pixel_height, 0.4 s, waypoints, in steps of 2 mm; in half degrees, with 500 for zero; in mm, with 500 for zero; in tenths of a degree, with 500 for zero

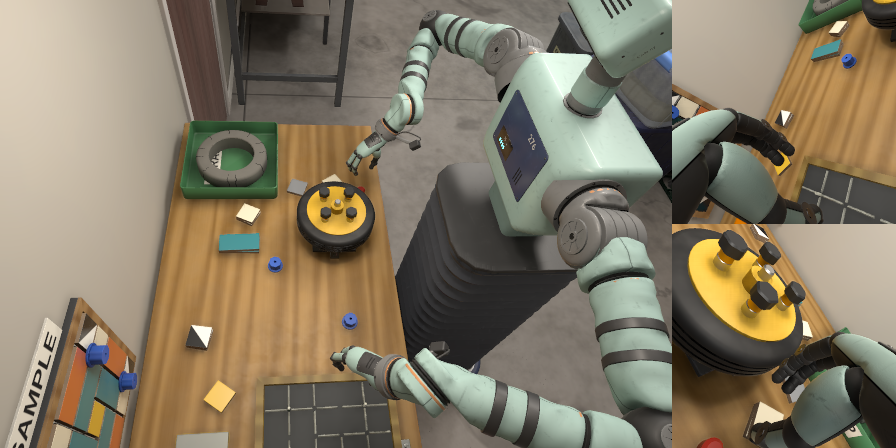R 157 909 806, -1 100 1, -92 0 -38, 37, tips 12 14 105, 20 64 105, 6 64 105. L 110 794 220, 0 100 0, 86 -1 -51, 47, tips 13 -9 105, 20 -69 106, 6 -69 105. Base. Camera 1898, 7 83 56, 100 -9 0

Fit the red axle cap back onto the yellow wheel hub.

R362180453499462499500t500500500i500501500m500499499 L356372551500500500501t500500500i500500500m500501500 B500500500
